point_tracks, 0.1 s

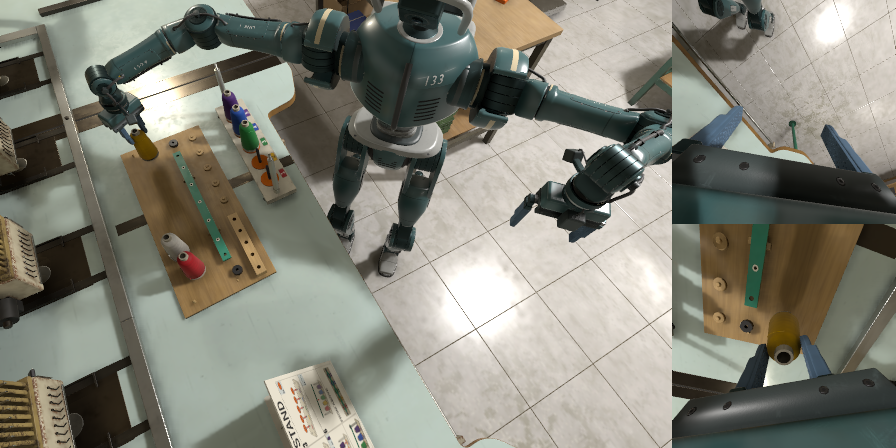R -612 -275 1157, -3 45 89, -54 75 -39, 45. L 429 8 776, -3 46 89, 96 27 -11, 110. Base. Camera 1068, 3 -46 -89
0: (116.6, 105.0, 1.050)
1: (143.4, 126.7, 1.170)
2: (127.7, 140.4, 1.144)
10: (578.5, 196.9, 0.670)
11: (575.7, 235.7, 0.769)
12: (511.5, 218.4, 0.783)
base: (0.000, 0.000, 0.000)

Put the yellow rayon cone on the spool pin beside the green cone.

0: (116.1, 104.3, 1.048)
1: (142.6, 126.5, 1.167)
2: (127.5, 139.6, 1.142)
10: (578.5, 196.8, 0.670)
11: (575.7, 235.7, 0.769)
12: (511.6, 218.4, 0.783)
